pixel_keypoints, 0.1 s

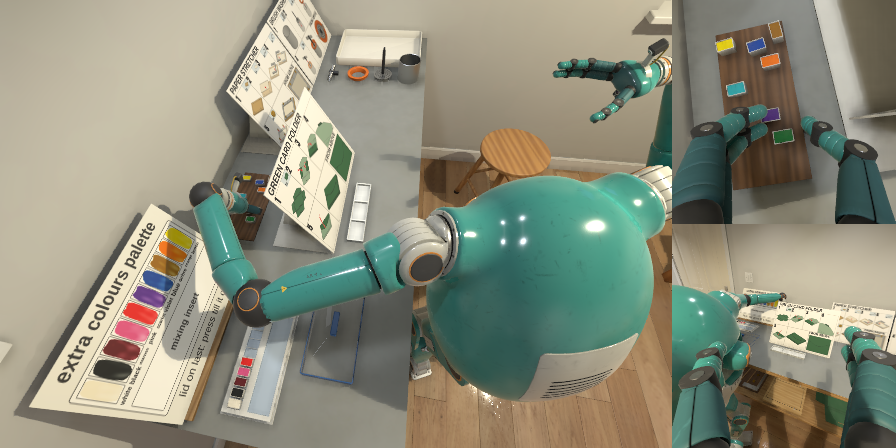R 530 -287 685, -97 23 6, -18 -88 43, 126, tips 0 -75 146, 12 74 147, -12 74 147. L -269 -55 982, 18 4 98, 92 35 -18, 37, tips 0 28 146, 12 -26 146, -12 -26 147. Base. Camera 847, -7 -53 -84

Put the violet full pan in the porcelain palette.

R797281500 L393463524420474520402464522t500500499i500500500m500500500 B500500500
